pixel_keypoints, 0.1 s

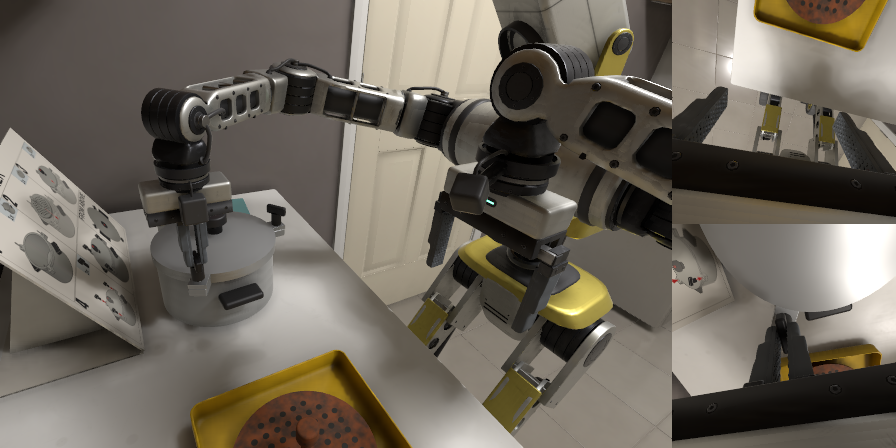R -213 48 566, -7 87 49, 85 -20 48, 9. L 153 66 411, -8 87 49, -52 -45 72, 110. Base. Camera 501, 7 -87 -49

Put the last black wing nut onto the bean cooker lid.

R349438502337550499382544503 L670438500 B500500500
